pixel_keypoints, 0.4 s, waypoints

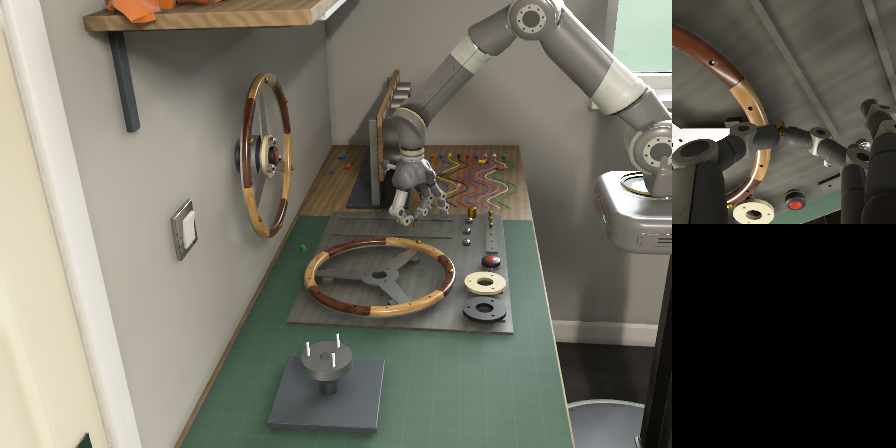R 205 -10 1854, 6 90 43, 72 -34 60, 4, tips 0 -17 158, 30 95 177, 0 11 161, -30 94 176. Base. Camera 879, -6 -90 -43

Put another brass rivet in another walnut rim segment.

R535438495534503497539500494t500506497i500500500m500491495r500500500 B500500500
